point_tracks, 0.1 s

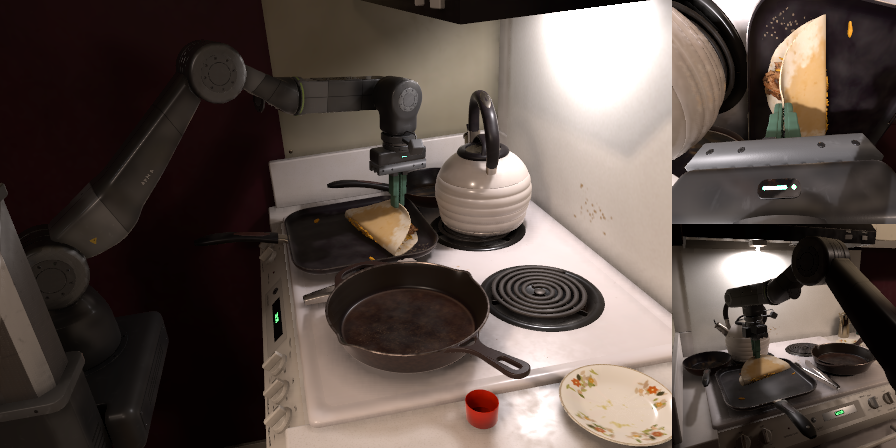R 133 -50 1171, 4 91 41, -92 19 -34, 2. Camera 557, -10 -90 -43
0: (396.8, 146.3, 1.122)
1: (400.9, 199.0, 1.175)
2: (391.9, 200.9, 1.167)

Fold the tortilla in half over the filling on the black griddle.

0: (397.9, 151.4, 1.128)
1: (403.4, 203.4, 1.182)
2: (393.1, 205.7, 1.173)
